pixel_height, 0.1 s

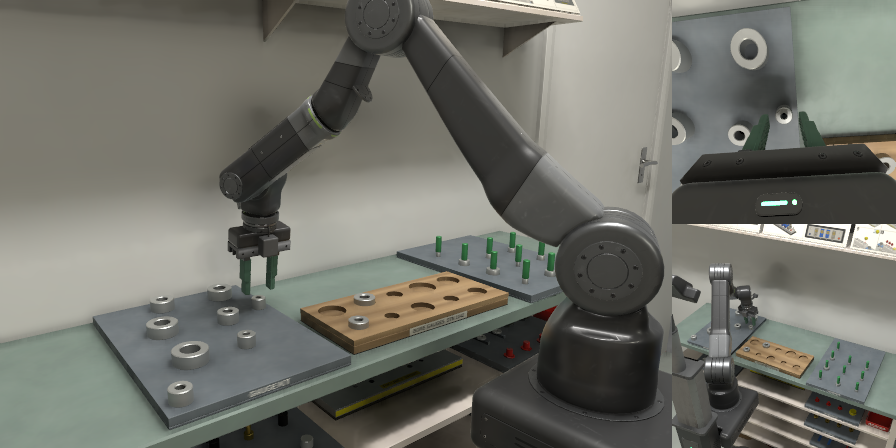R -153 355 1002, -8 99 11, 82 0 58, 42. Base. Camera 420, 0 23 97, 100 0 0

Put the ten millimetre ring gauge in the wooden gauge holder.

R258285063 B500500500
